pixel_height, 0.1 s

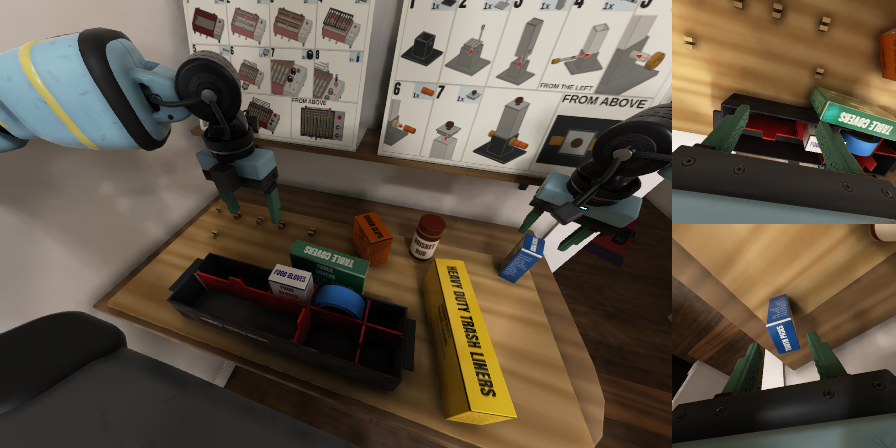R 410 323 301, 13 98 15, -73 -1 69, 56. L -157 281 325, 0 100 0, 95 0 -30, 82. Base. Camera 478, 0 70 72, 100 0 0

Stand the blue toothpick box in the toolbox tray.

R542236144501492499500 L253211196500500500500
